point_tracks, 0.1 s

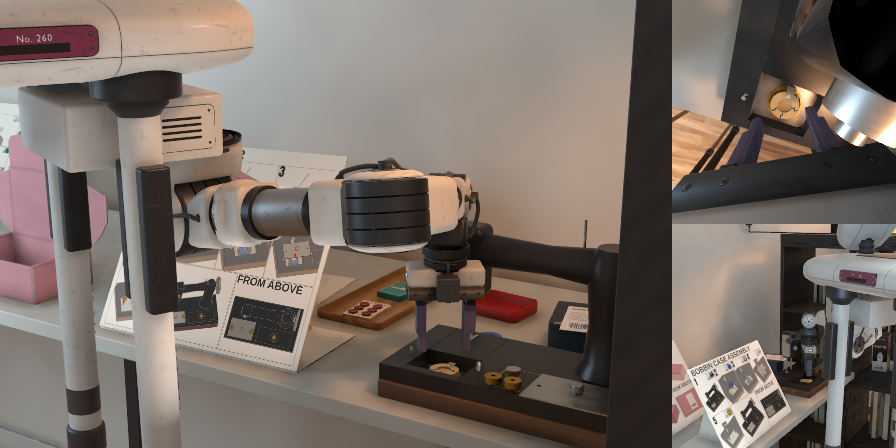R 161 176 1541, 1 97 26, 100 -2 3, 54. Base. Camera 1505, 0 -97 -26
0: (444.2, 263.9, 1.510)
1: (417.8, 341.2, 1.540)
2: (467.5, 340.3, 1.542)
base: (0.000, 0.000, 0.000)

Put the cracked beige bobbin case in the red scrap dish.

0: (445.1, 277.2, 1.517)
1: (418.7, 353.8, 1.547)
2: (468.1, 352.9, 1.549)
